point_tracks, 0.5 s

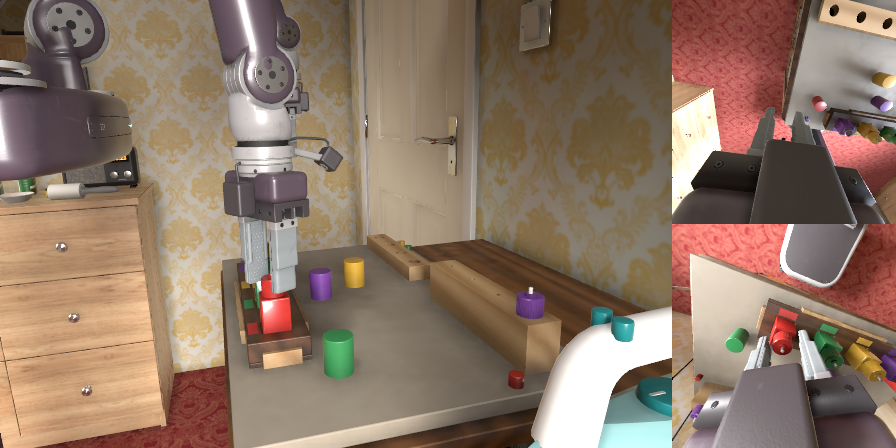R -78 61 559, 2 98 20, -70 -13 70, 42. L -97 -150 975, 5 97 23, 24 21 -95, 27. Base. Camera 291, -4 -97 -22
0: (263.5, 172.6, 0.535)
1: (285.4, 280.4, 0.538)
2: (253.4, 269.5, 0.581)
10: (283.3, 89.2, 0.948)
11: (289.1, 150.7, 0.952)
12: (285.8, 149.2, 0.997)
base: (0.000, 0.000, 0.000)

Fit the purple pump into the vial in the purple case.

0: (287.5, 127.6, 0.518)
1: (315.4, 237.6, 0.527)
2: (271.1, 232.6, 0.558)
10: (282.8, 89.0, 0.947)
11: (288.7, 150.5, 0.952)
12: (285.4, 149.1, 0.997)
